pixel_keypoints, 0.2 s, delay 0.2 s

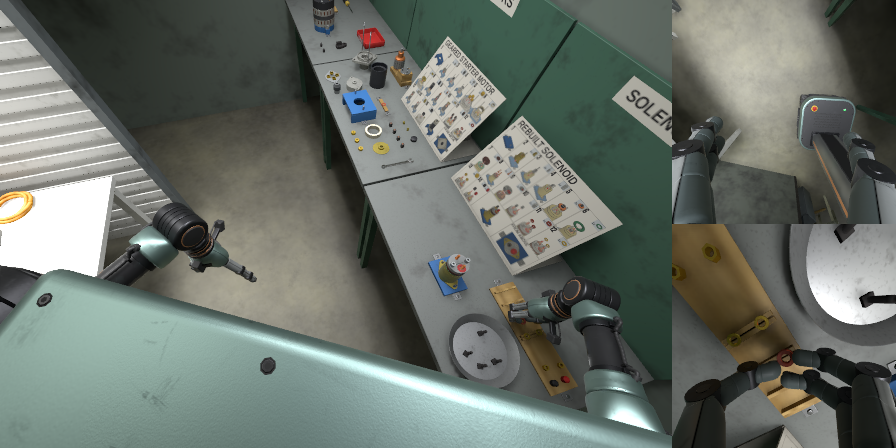R 532 270 790, -2 49 87, -98 -20 9, 4, tips 0 -12 130, 12 16 131, -12 4 129. L -288 122 717, 0 50 87, 97 21 -12, 126, tips 0 75 145, 12 -74 147, -12 -74 147. Base. Camera 1660, 0 -50 -86

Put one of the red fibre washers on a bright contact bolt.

R711623500685639500680637499t500503498i500497499m500500500 L370540499 B500500500
